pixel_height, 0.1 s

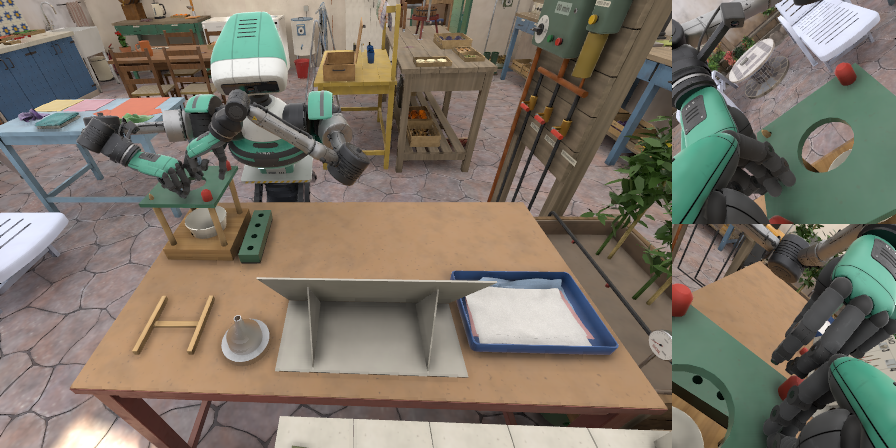R -430 461 716, 20 98 0, 98 -20 -2, 0, tips 15 41 124, 23 50 125, 6 50 125, -10 42 61, -22 40 55. L -354 426 744, -9 100 0, 100 9 0, 42, tips 15 -18 125, 24 -76 126, 6 -75 125, -10 -40 66, -22 -39 59. Base. Camera 696, -2 63 77, 100 3 0

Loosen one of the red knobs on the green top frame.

Rt501504499i500498499m501499499r500500500l501500501 L205181263500501501501t500500500i500500500m500500500r500500500l500500500 B500500500
